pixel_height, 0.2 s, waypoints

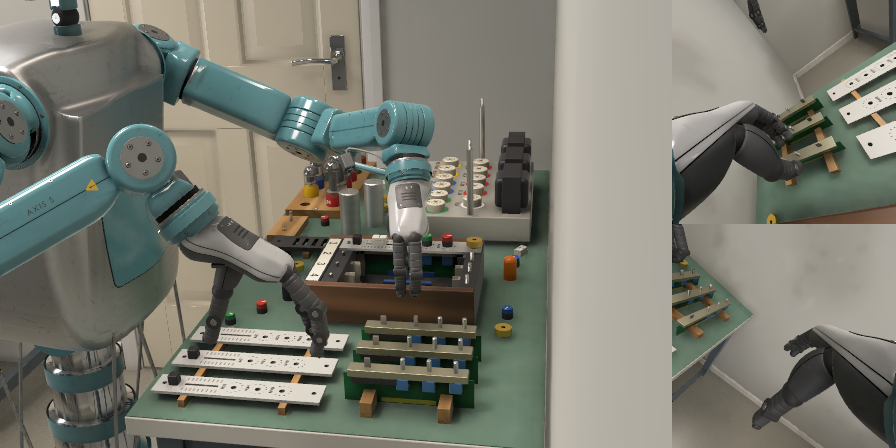R -101 438 828, 0 100 0, 97 0 -22, 96, tips 15 -12 123, 21 106 124, 4 106 125. L 67 525 1136, -1 100 1, -5 -1 100, 35, tips 15 -21 124, 24 -70 126, 6 -71 125. Base. Camera 643, -2 36 93, 100 6 0

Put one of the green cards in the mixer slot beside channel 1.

R263336205500500500500 L412292104500524499495t500498500i500500499m500501500 B500501500
